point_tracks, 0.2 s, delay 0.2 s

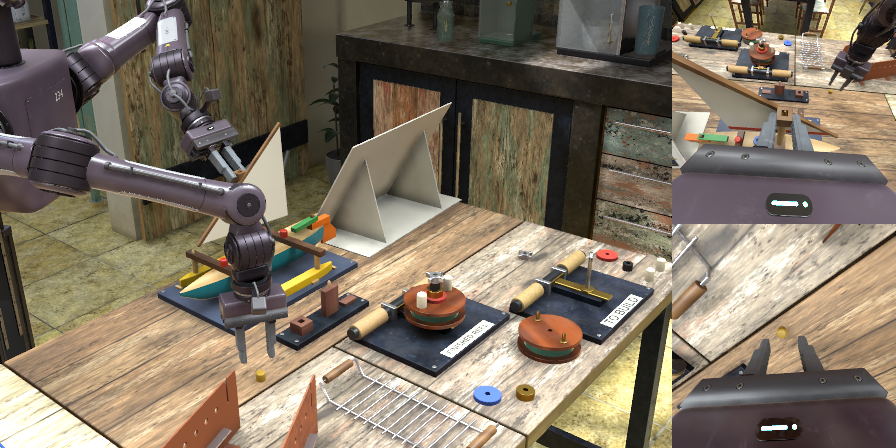R -141 229 1471, 3 91 41, -95 16 -28, 40. L -207 -103 1703, 61 76 -22, -66 33 -68, 20. Base. Camera 1677, -3 -91 -42
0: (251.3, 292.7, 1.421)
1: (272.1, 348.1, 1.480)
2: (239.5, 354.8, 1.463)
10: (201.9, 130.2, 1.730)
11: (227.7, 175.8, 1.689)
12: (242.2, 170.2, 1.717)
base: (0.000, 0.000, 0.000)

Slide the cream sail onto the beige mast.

0: (251.2, 292.6, 1.421)
1: (272.0, 348.0, 1.480)
2: (239.4, 354.7, 1.463)
10: (202.3, 134.2, 1.734)
11: (231.7, 178.3, 1.700)
12: (239.0, 175.4, 1.714)
